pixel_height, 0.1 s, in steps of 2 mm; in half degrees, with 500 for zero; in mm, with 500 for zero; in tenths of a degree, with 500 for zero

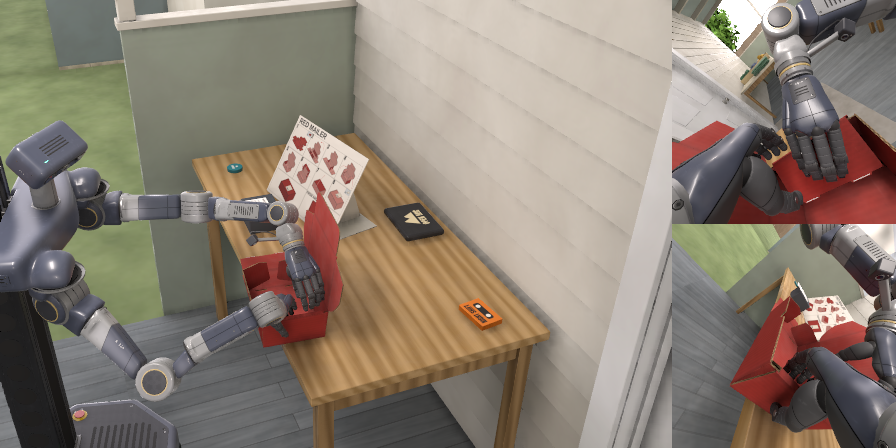R -136 1254 1515, 30 93 22, -20 -16 97, 47, tips 15 25 124, 19 88 125, 3 85 125, -13 86 121, -28 87 109. L -85 1197 1558, 14 98 -14, -35 19 92, 61, tips 15 -8 124, 21 -85 125, 4 -85 125, -13 -85 122, -28 -87 109. Base. Camera 2085, 0 52 85, 100 0 0

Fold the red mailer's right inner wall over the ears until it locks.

R283326415500500500499t500500500i500499500m500500500r500500500l500500500 L302299443500500500499t500500500i500500500r500500500l500501500 B500500500
